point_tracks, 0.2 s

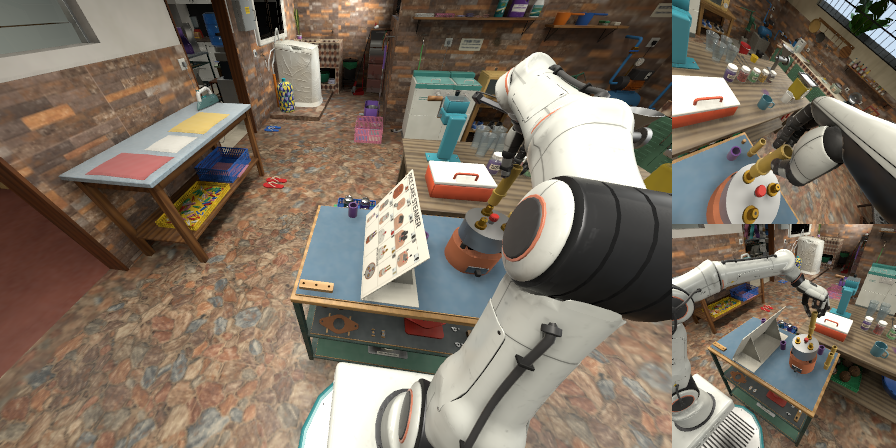R 524 -163 661, 14 67 73, 92 -37 15, 20, tips 21 43 176, 34 80 178, 9 87 178, -14 60 79, -31 60 72. Base. Camera 730, 0 -71 -71
0: (533.1, 128.1, 0.573)
1: (507.2, 170.1, 0.658)
2: (518.0, 165.6, 0.664)
3: (0.021, 0.043, 0.176)
4: (0.034, 0.080, 0.178)
5: (0.009, 0.087, 0.178)
6: (-0.014, 0.060, 0.079)
7: (-0.031, 0.060, 0.072)
base: (0.000, 0.000, 0.000)

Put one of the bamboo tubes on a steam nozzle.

0: (531.0, 129.6, 0.581)
1: (507.9, 170.7, 0.664)
2: (514.5, 168.0, 0.669)
3: (0.022, 0.057, 0.173)
4: (0.032, 0.073, 0.175)
5: (0.009, 0.079, 0.175)
